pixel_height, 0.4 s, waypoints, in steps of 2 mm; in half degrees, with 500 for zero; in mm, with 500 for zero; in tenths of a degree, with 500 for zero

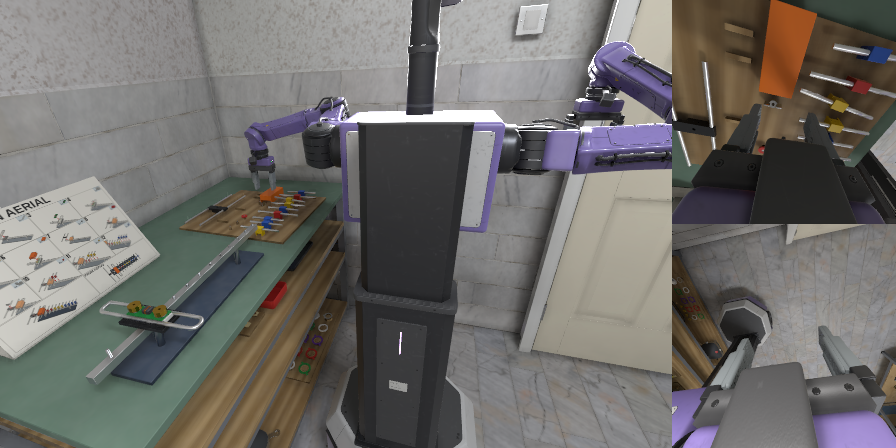R 685 249 896, 0 100 0, 96 0 -28, 94. L -316 445 1249, 0 100 -1, 96 0 -28, 62. Base. Camera 1315, -2 45 89, 100 5 0

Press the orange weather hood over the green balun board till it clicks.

R585145533 L270185423501507500500 B501500500
